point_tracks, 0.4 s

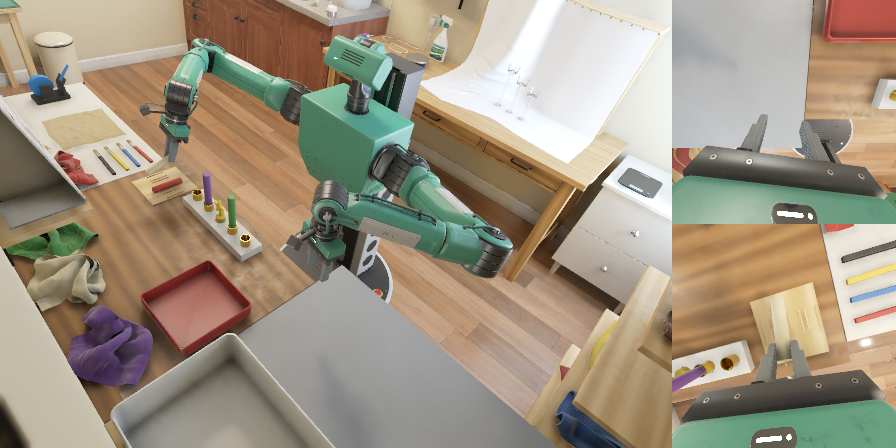R -535 -218 1330, -34 81 47, -62 -57 53, 20. L -44 107 999, -15 73 67, -56 -62 55, 48. Base. Camera 1727, 14 -73 -67
0: (174.5, 120.5, 1.273)
1: (171.4, 158.2, 1.319)
2: (166.3, 152.2, 1.340)
10: (323.3, 231.7, 0.919)
11: (309.5, 257.9, 1.018)
12: (324.7, 276.9, 0.980)
base: (0.000, 0.000, 0.000)

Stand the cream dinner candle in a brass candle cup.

0: (165.3, 119.3, 1.229)
1: (171.5, 156.4, 1.298)
2: (168.0, 151.2, 1.316)
10: (323.5, 231.7, 0.919)
11: (309.6, 257.8, 1.018)
12: (324.8, 276.8, 0.980)
